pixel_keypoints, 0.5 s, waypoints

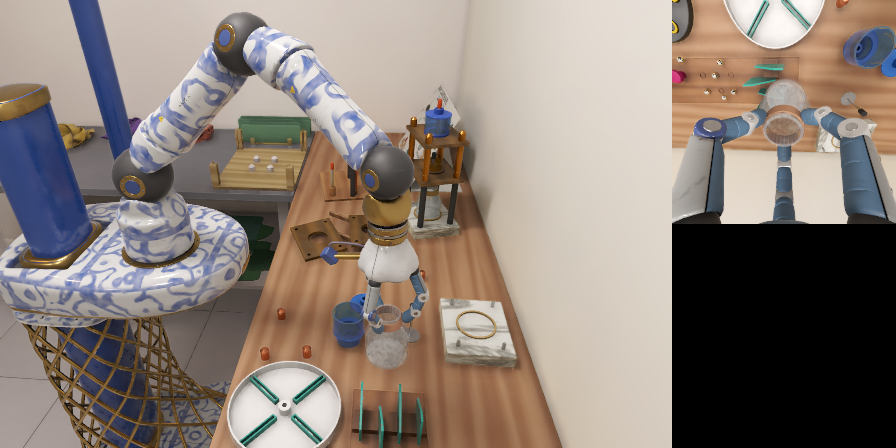R 86 149 759, 6 88 48, 58 -42 69, 42, tips 0 -30 146, 26 15 146, -24 14 146. Base. Camera 762, -1 -85 -53

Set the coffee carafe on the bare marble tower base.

R549541500543645507558621494t500516494i481487491m518489492 B500579500
